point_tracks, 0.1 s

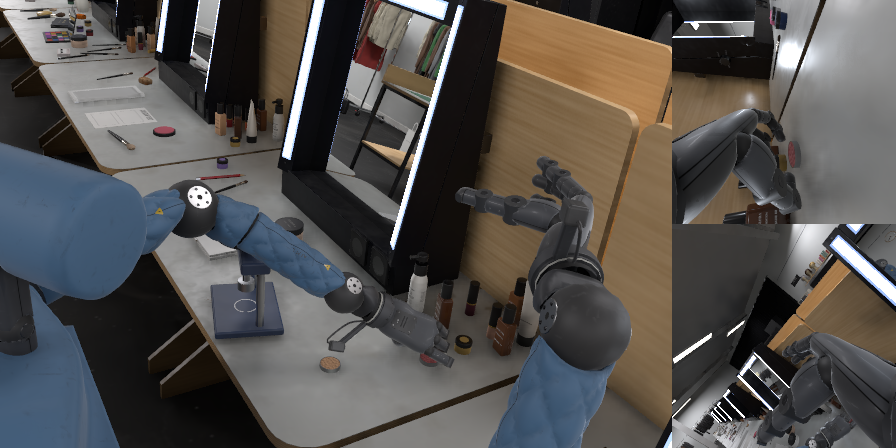R 188 -42 766, -56 -46 69, 83 -23 51, 96, tips 17 -13 122, 29 106 123, 6 107 125, -18 107 121. L 177 235 1308, 44 41 80, -80 -22 56, 30, tips 17 -15 108, 27 -78 109, 6 -44 74, -13 -41 67. Camera 822, 7 -88 -47
0: (597.2, 236.6, 0.683)
1: (468.7, 195.9, 0.737)
2: (543.7, 173.8, 0.796)
3: (0.017, -0.013, 0.122)
4: (0.029, 0.106, 0.123)
5: (0.006, 0.107, 0.125)
6: (-0.018, 0.107, 0.121)
10: (406.7, 331.1, 1.212)
11: (418.4, 345.1, 1.322)
12: (441.9, 353.8, 1.294)
13: (0.017, -0.015, 0.108)
14: (0.027, -0.078, 0.109)
15: (0.006, -0.044, 0.074)
16: (-0.013, -0.041, 0.067)

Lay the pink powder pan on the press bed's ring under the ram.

0: (597.1, 236.4, 0.683)
1: (468.5, 195.8, 0.737)
2: (543.6, 173.6, 0.795)
10: (405.7, 336.8, 1.219)
11: (417.5, 350.2, 1.329)
12: (440.8, 358.9, 1.301)
13: (0.017, -0.014, 0.108)
14: (0.026, -0.078, 0.109)
15: (0.006, -0.043, 0.075)
